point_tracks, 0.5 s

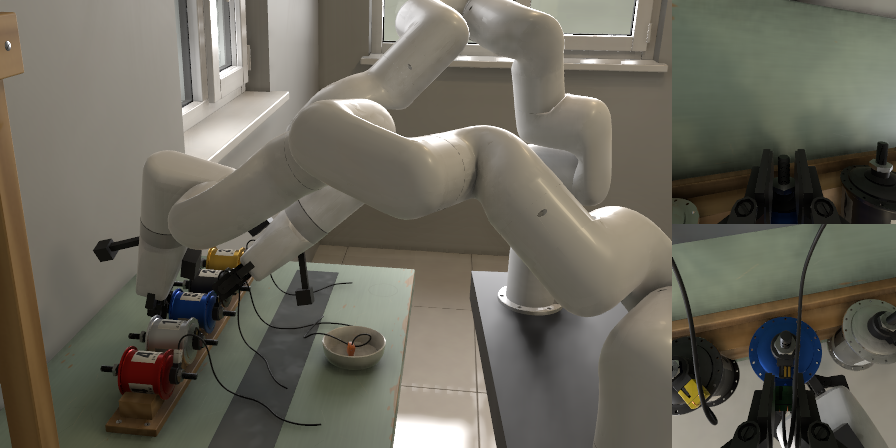R -170 95 1199, -76 62 19, -15 13 -98, 13. L -287 126 1211, -20 76 62, 15 -60 78, 16. Camera 611, 0 -94 -35
0: (285.3, 236.0, 1.176)
1: (232.9, 279.7, 1.216)
2: (227.0, 283.9, 1.183)
10: (163.4, 245.8, 1.137)
11: (163.0, 292.6, 1.226)
12: (155.5, 307.8, 1.197)

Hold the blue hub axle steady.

0: (285.4, 244.7, 1.177)
1: (231.8, 288.9, 1.210)
2: (228.3, 291.6, 1.190)
10: (163.4, 245.8, 1.137)
11: (161.3, 296.0, 1.219)
12: (157.2, 304.4, 1.203)
